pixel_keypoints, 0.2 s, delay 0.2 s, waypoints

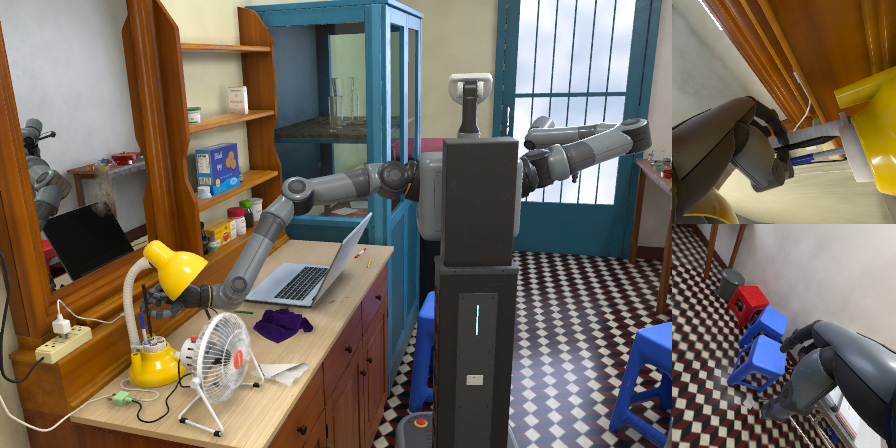R 835 -161 2028, 4 96 27, 99 -6 9, 52, tips 16 -1 124, 28 93 125, 6 43 74, -13 41 66. L -474 218 1376, -53 29 -79, 81 45 -38, 0, tips 17 -35 107, 25 -53 108, 6 -45 63, -13 -42 57. Base. Camera 741, -3 -96 -28

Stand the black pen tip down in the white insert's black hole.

R728384500715434500735432500t500500500i500500500m500500500r500500499 L347609502314640503308633503t501496499i500504499m500500500r500501501 B500500500
